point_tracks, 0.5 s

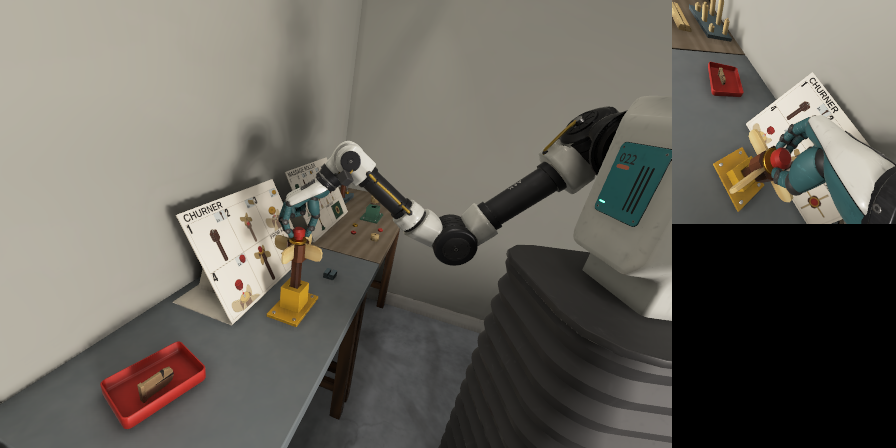R -93 20 786, -11 92 38, -99 -6 -15, 24, tips 14 27 124, 24 66 125, 6 66 125, -10 41 57, -22 41 52. Base. Camera 563, 11 -92 -38
0: (301.6, 185.0, 0.741)
1: (306.8, 231.3, 0.789)
2: (289.2, 230.3, 0.782)
3: (0.014, 0.027, 0.124)
4: (0.024, 0.066, 0.125)
5: (0.006, 0.066, 0.125)
6: (-0.010, 0.041, 0.057)
7: (-0.022, 0.041, 0.052)
base: (0.000, 0.000, 0.000)

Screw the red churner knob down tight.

0: (301.1, 185.1, 0.738)
1: (300.6, 233.2, 0.774)
2: (295.3, 228.6, 0.795)
3: (0.018, 0.044, 0.120)
4: (0.023, 0.058, 0.122)
5: (0.006, 0.056, 0.121)
6: (-0.011, 0.042, 0.057)
7: (-0.022, 0.041, 0.051)
